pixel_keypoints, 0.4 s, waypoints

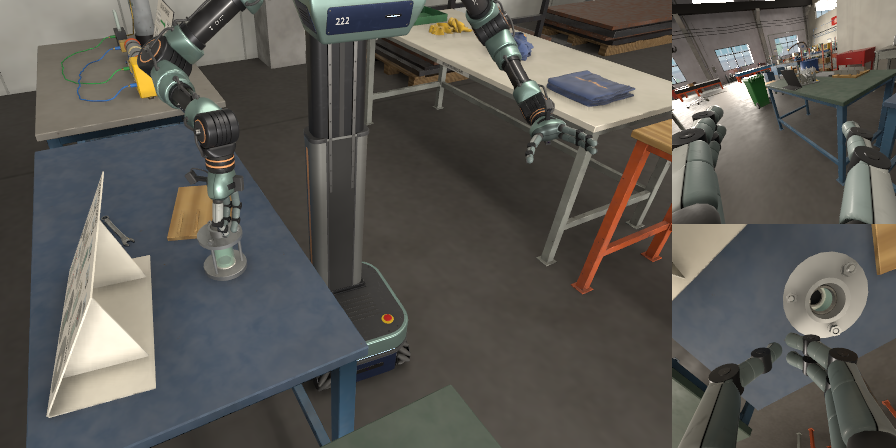R -246 9 1055, -3 86 51, 19 -50 85, 3, tips 0 -11 146, 12 10 146, -12 10 146. L 562 -180 1173, -5 65 -75, -96 18 22, 126, tips 0 75 145, 12 -74 147, -12 -74 147. Base. Camera 808, 0 -80 -60

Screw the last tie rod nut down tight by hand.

R397424550403495555404484558t500500499i500500500m500500500 L708356500691401500753383500 B500500500
